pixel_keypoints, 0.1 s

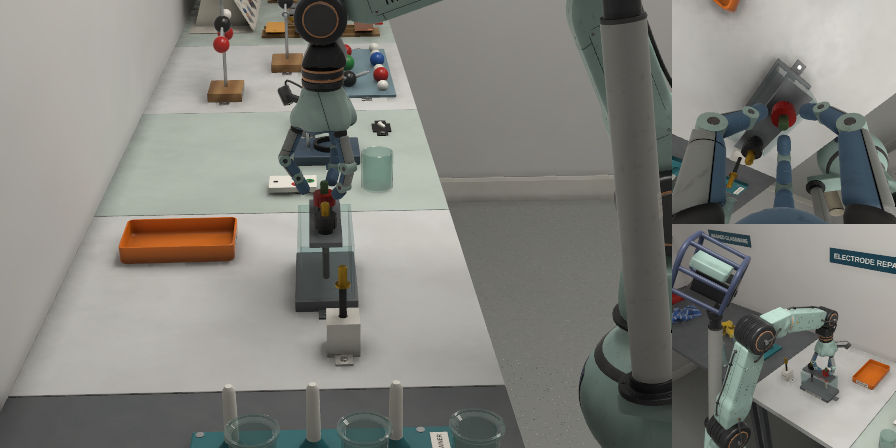R -17 -59 1479, 1 91 42, 99 -8 15, 42, tips 0 -30 146, 25 14 147, -25 15 147. Base. Camera 706, -1 -91 -41

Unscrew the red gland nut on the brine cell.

R486335504466453503509448504t500500500i500500500m500500500 B500500500
